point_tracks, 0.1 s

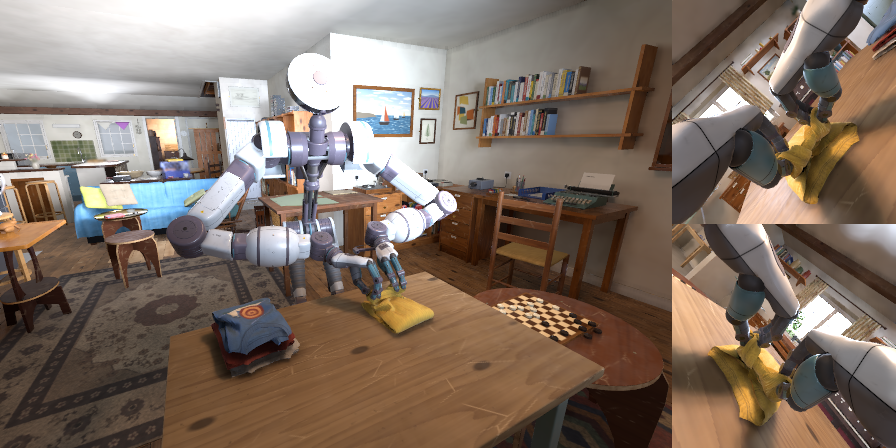R 116 229 973, 33 90 -29, 74 -44 -51, 0, tips 23 53 151, 31 74 155, 6 71 153. L 210 211 1028, 33 90 -29, 1 30 95, 1, tips 24 -51 151, 31 -74 155, 6 -72 154. Base. Camera 1308, -2 -96 -27
0: (357.7, 259.1, 1.007)
1: (368.2, 294.7, 0.978)
2: (373.2, 292.7, 0.967)
3: (0.023, 0.053, 0.151)
4: (0.031, 0.074, 0.155)
5: (0.006, 0.071, 0.153)
10: (383.1, 252.2, 1.063)
11: (395.8, 285.0, 1.038)
12: (396.9, 284.4, 1.018)
13: (0.024, -0.051, 0.151)
14: (0.031, -0.074, 0.155)
15: (0.006, -0.072, 0.154)
base: (0.000, 0.000, 0.000)

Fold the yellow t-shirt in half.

0: (356.4, 258.7, 1.014)
1: (366.9, 294.0, 0.984)
2: (371.7, 292.0, 0.974)
3: (0.026, 0.081, 0.138)
4: (0.029, 0.050, 0.144)
5: (0.007, 0.062, 0.149)
10: (381.7, 251.9, 1.070)
11: (394.3, 284.4, 1.044)
12: (395.3, 283.8, 1.025)
13: (0.026, -0.080, 0.137)
14: (0.029, -0.051, 0.145)
15: (0.007, -0.062, 0.149)
